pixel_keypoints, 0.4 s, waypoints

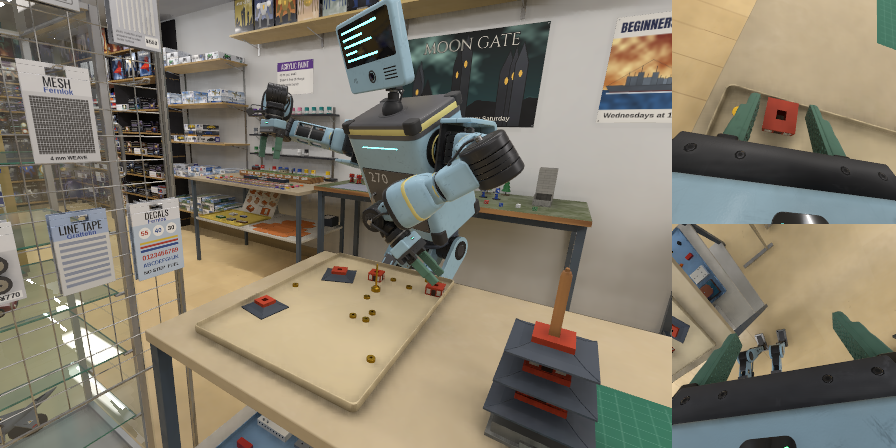R -239 -247 1218, -17 98 14, -58 -21 78, 110. L 251 130 863, 66 73 -19, -47 21 -86, 56. Base. Camera 386, 3 -97 -25

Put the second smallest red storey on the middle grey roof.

R437344500 L565537507593598507600582507
